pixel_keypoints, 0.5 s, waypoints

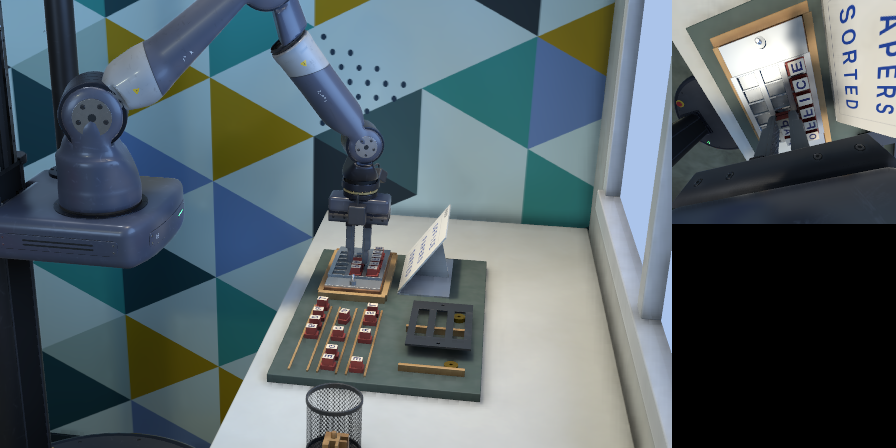R 42 60 1862, -3 94 35, 99 8 -14, 16. Base. Camera 785, 2 -93 -36

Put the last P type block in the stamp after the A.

R524457501514545501530548502 B500500500
